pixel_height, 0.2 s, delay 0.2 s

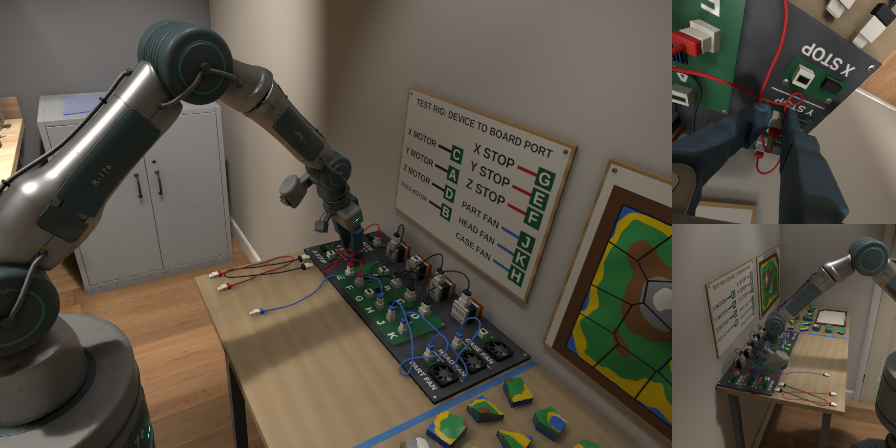R 60 588 955, 24 93 29, -61 -9 79, 18. Base. Camera 628, 2 49 87, 100 -5 0

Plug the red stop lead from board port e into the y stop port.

R348238051500500500500 B500500500
